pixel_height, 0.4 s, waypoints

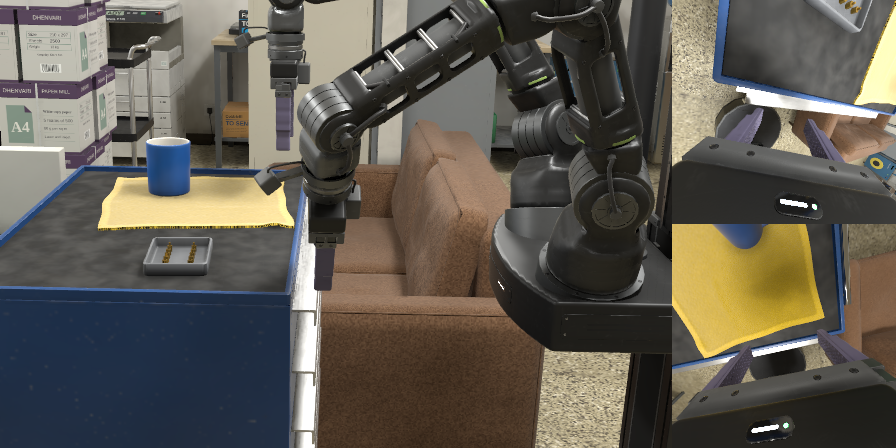R -86 347 1653, 0 100 0, 0 0 100, 110. L -9 430 1213, -3 87 50, -3 -50 87, 72. Camera 563, 1 30 95, 100 -2 0

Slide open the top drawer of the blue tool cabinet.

R284136216500500500500 L346295087547482510491
